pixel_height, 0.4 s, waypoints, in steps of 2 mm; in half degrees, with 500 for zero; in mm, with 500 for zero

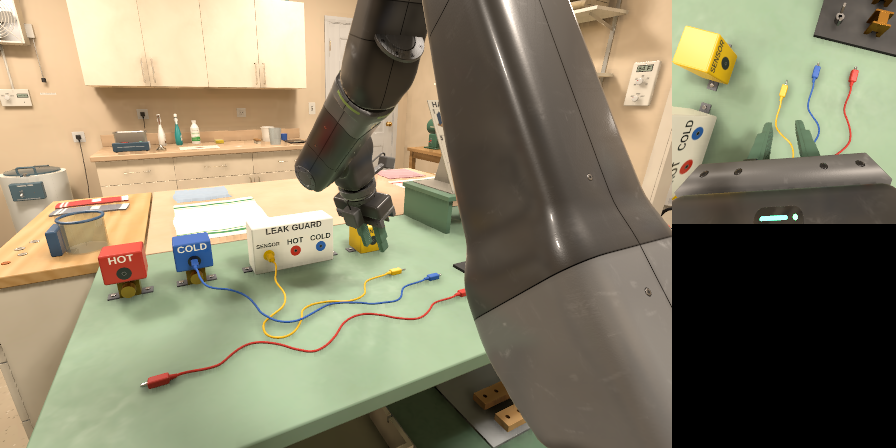R 80 277 675, 29 91 30, 72 0 -69, 32. Camera 1260, 0 33 94, 100 0 0

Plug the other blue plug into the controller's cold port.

R422251477500539500500
